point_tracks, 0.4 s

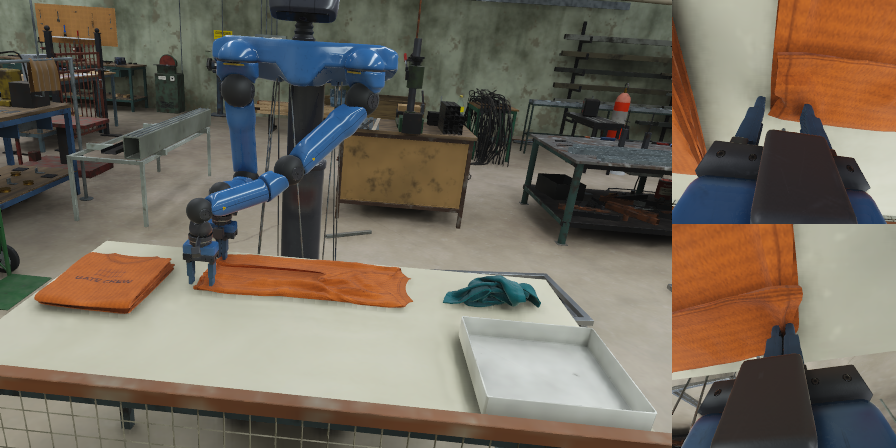R -391 107 1711, -6 94 35, -100 -8 5, 6. L -408 170 1512, -6 93 35, 99 9 -5, 52. Base. Camera 736, 6 -94 -35
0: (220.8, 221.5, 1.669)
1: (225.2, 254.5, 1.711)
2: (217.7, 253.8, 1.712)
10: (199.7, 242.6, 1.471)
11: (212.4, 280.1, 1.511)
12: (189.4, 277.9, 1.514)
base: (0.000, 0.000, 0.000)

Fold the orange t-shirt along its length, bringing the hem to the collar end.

0: (220.8, 221.5, 1.669)
1: (224.9, 254.5, 1.711)
2: (218.1, 253.9, 1.712)
10: (198.4, 239.8, 1.467)
11: (211.2, 277.4, 1.507)
12: (188.1, 275.2, 1.511)
